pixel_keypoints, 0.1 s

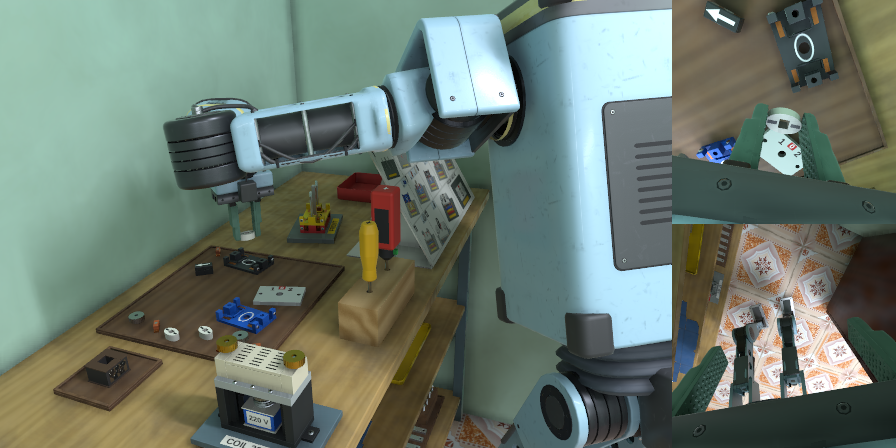R 508 -231 1168, 4 92 40, 98 -11 15, 110. L -176 15 1163, 3 92 39, 90 -20 38, 30. Base. Camera 572, -4 -92 -39

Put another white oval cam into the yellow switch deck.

R761231500723329500783321500 L420403534435485530414489536
